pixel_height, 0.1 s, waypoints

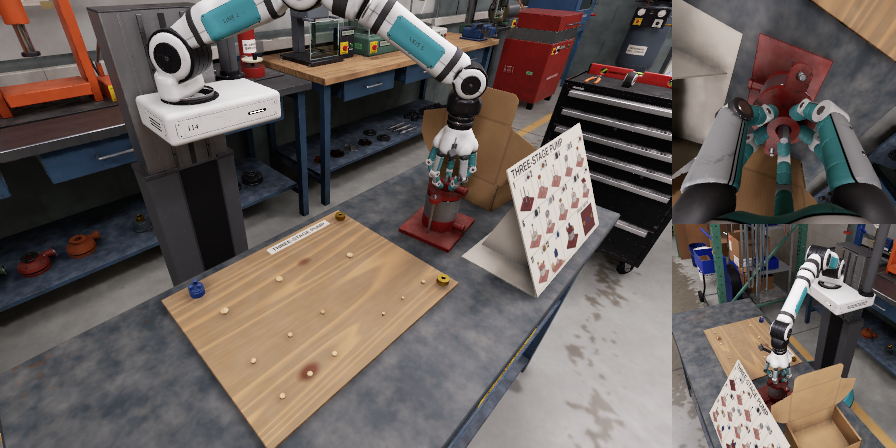R 296 458 830, 0 100 0, -27 0 96, 33, tips 0 -24 146, 23 -7 146, 14 19 146, -15 20 146, -24 -8 146. Base. Camera 609, 1 59 81, 100 -1 0

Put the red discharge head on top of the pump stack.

R446181149499501500485t500526484i465509475m479472476r521470475l535511476 B500500500
